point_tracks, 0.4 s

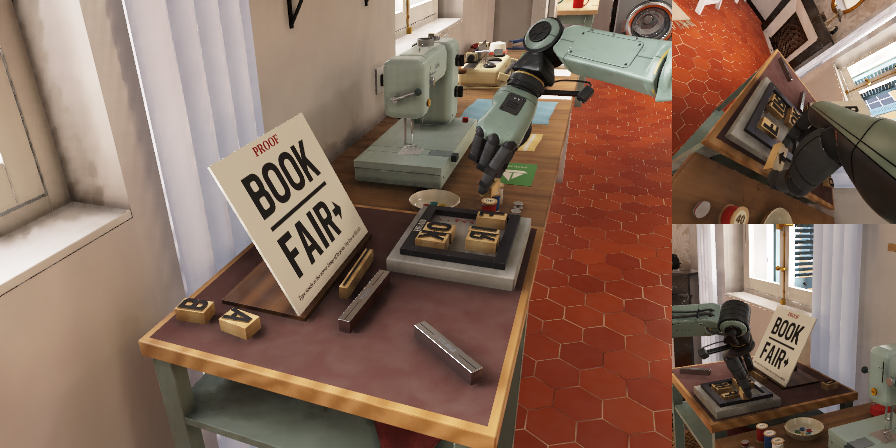R 287 -82 1027, -19 80 57, -55 40 -74, 28, tips 20 23 148, 20 87 150, 8 54 76, -13 51 68. Base. Camera 484, -6 -90 -44
0: (513.8, 120.0, 0.959)
1: (494.2, 174.3, 1.045)
2: (485.3, 183.1, 1.009)
3: (0.020, 0.023, 0.148)
4: (0.020, 0.087, 0.150)
5: (0.008, 0.054, 0.076)
6: (-0.013, 0.051, 0.068)
base: (0.000, 0.000, 0.000)

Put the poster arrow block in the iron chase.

0: (513.3, 129.8, 0.911)
1: (493.0, 186.3, 0.994)
2: (481.5, 190.5, 0.976)
3: (0.021, 0.036, 0.146)
4: (0.022, 0.075, 0.148)
5: (0.008, 0.053, 0.077)
